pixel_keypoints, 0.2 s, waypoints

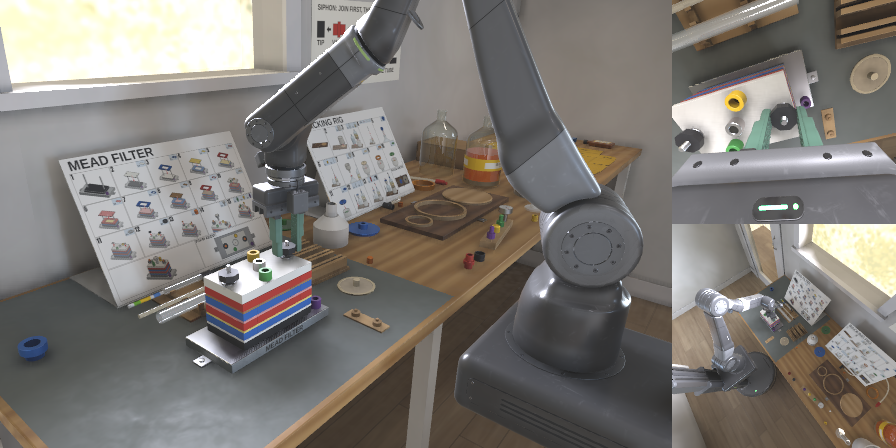R -89 41 944, -2 93 36, 78 -21 60, 31. Base. Camera 522, 3 -93 -36

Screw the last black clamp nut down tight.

R450437499441535505460529494 B500500500
